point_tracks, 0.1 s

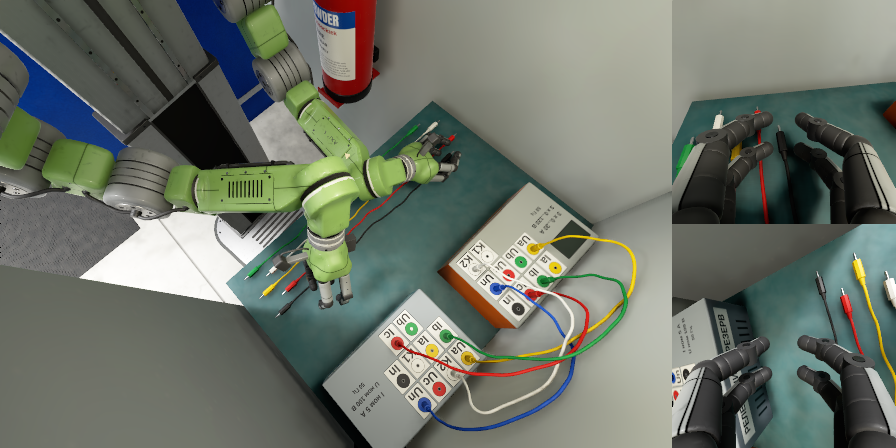R -18 131 623, -2 72 70, -41 -64 65, 28, tips 18 -22 146, 18 22 147, -18 22 147, -18 -21 146. L 268 -169 777, 78 -31 54, 52 80 -29, 22, tips 18 18 147, 18 -19 147, -18 -19 146, -18 19 147. Base. Camera 746, -6 -30 -95
0: (325.4, 249.4, 0.540)
1: (330.6, 299.7, 0.608)
2: (321.0, 280.6, 0.639)
3: (0.018, -0.022, 0.146)
4: (0.018, 0.022, 0.147)
5: (-0.018, 0.022, 0.147)
6: (-0.018, -0.021, 0.146)
10: (413.5, 163.9, 0.712)
11: (450.8, 159.7, 0.771)
12: (440.1, 147.0, 0.783)
13: (0.018, 0.018, 0.147)
14: (0.018, -0.019, 0.147)
15: (-0.018, -0.019, 0.146)
16: (-0.018, 0.019, 0.147)
base: (0.000, 0.000, 0.000)

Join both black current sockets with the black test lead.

0: (325.5, 249.4, 0.540)
1: (330.7, 299.8, 0.608)
2: (321.1, 280.6, 0.639)
4: (0.018, 0.021, 0.147)
5: (-0.018, 0.021, 0.147)
10: (413.1, 166.8, 0.723)
11: (448.6, 161.3, 0.784)
12: (440.0, 151.2, 0.793)
13: (0.018, 0.014, 0.146)
14: (0.018, -0.014, 0.146)
15: (-0.018, -0.014, 0.145)
16: (-0.018, 0.014, 0.146)
